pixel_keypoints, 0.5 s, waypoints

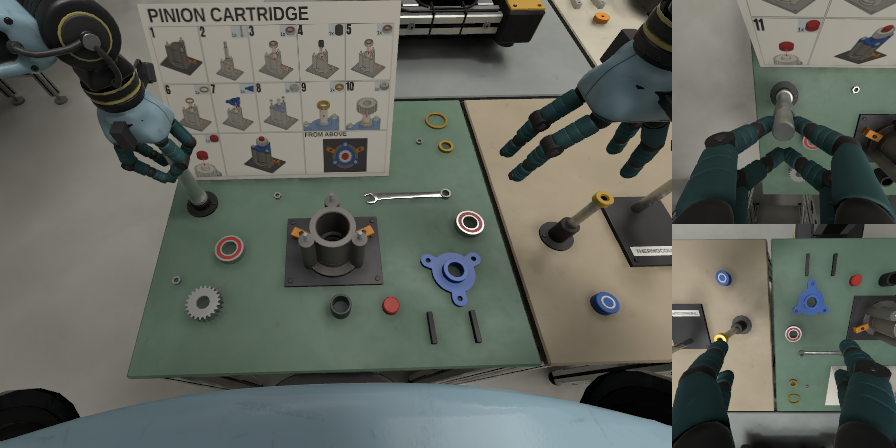R 280 -79 389, 0 49 87, -100 3 -1, 112, tips 19 -66 131, 19 66 131, -19 66 131, -19 -66 131. L -263 -89 515, 0 50 87, 100 -2 1, 13, tips 19 14 130, 19 -15 131, -19 -5 127, -19 5 127. Base. Camera 542, 0 -49 -87

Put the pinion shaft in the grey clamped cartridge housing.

R817264499t500500500i500500500m500500500r500500500 L265264377324378403311378404t500482492i500529485m500517490r500483490
